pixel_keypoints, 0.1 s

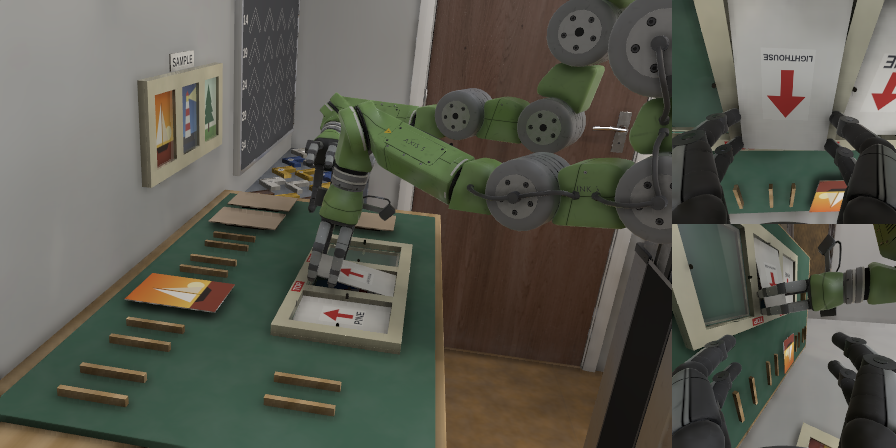R -32 -78 1186, -16 71 -69, 0 -70 -72, 108, tips 18 -62 147, 18 62 147, -18 62 147, -18 -61 147. L -14 72 1061, -23 92 32, -14 29 -94, 96, tips 18 57 147, 18 -55 146, -18 -55 147, -18 57 146. Base. Camera 489, 7 -93 -35

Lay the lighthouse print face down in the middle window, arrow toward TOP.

R494386500484473498483407502t500500500i500499500m500500500r500500500 L507468498486576508496544494t500497500i500507501m500505501r500491501 B500500500
